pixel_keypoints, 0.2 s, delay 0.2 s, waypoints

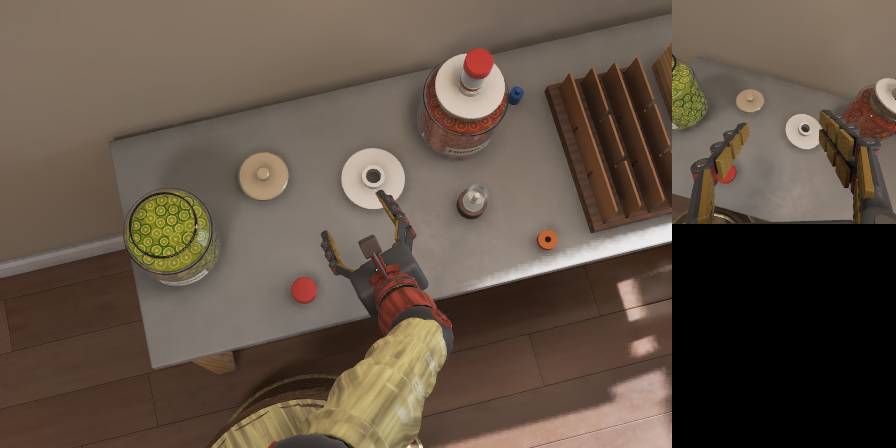R 33 -1 1281, -26 -52 81, 86 -51 -5, 90. Camera 1486, 0 -24 -97

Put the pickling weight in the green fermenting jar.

R499503548459471545494438551
